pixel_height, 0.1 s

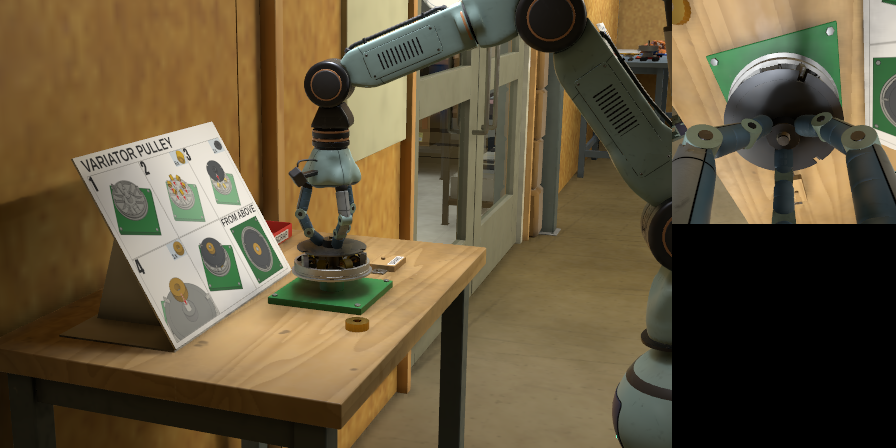R -7 387 1521, 1 100 0, -42 0 91, 24, tips 0 -20 146, 17 9 146, -17 10 146. Base. Camera 486, 0 23 97, 100 0 0

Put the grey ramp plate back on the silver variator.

R331239095500500500486t500512494i485492492m515490492
